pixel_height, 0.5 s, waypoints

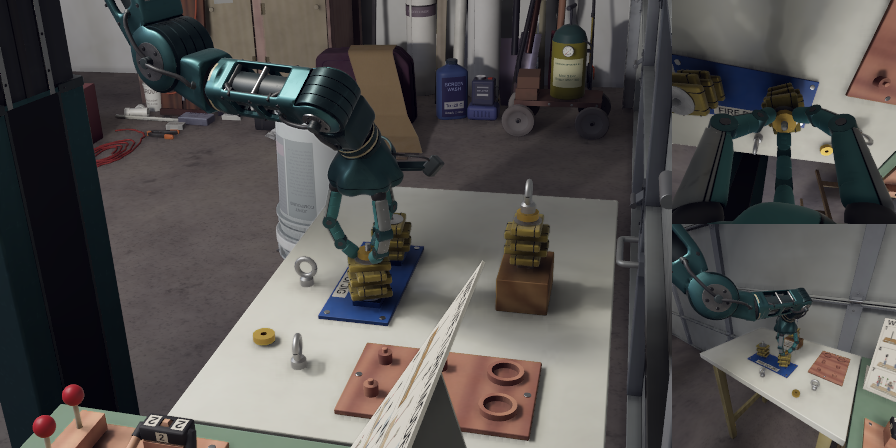R 15 557 1135, 0 100 0, -59 0 -81, 24, tips 0 -20 152, 18 10 152, -18 10 152. Base. Camera 647, -2 42 91, 100 5 0

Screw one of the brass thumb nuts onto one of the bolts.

R369246090500537500483t500528483i467481474m536478470 B500500500
